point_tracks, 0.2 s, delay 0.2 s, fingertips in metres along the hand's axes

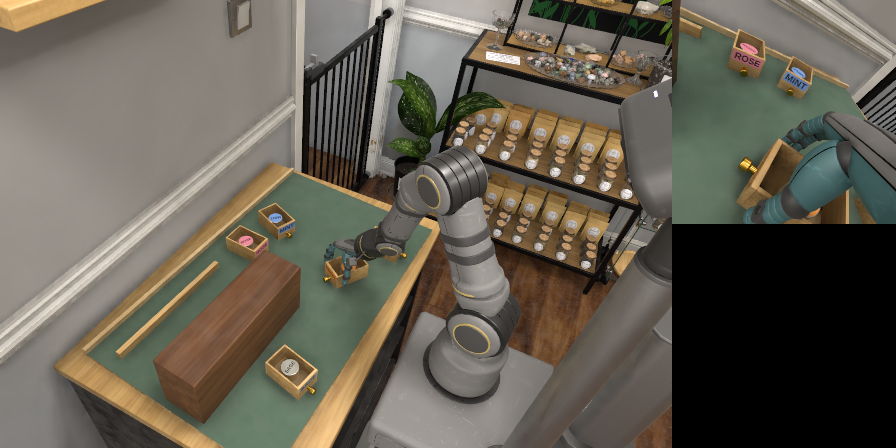R 1 112 1204, -29 78 55, -50 -61 61, 70, tips 13 -2 105, 17 81 105, 3 81 106. Base. Camera 939, 7 -73 -68
0: (350.2, 230.7, 1.138)
1: (344.7, 281.1, 1.176)
2: (326.5, 256.5, 1.232)
3 thumb: (0.013, -0.002, 0.105)
4 index: (0.017, 0.081, 0.105)
5 middle: (0.003, 0.081, 0.106)
base: (0.000, 0.000, 0.000)

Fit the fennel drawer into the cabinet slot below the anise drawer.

0: (349.9, 231.0, 1.137)
1: (343.4, 280.1, 1.179)
2: (327.1, 258.0, 1.228)
3 thumb: (0.013, 0.002, 0.105)
4 index: (0.017, 0.075, 0.105)
5 middle: (0.003, 0.075, 0.106)
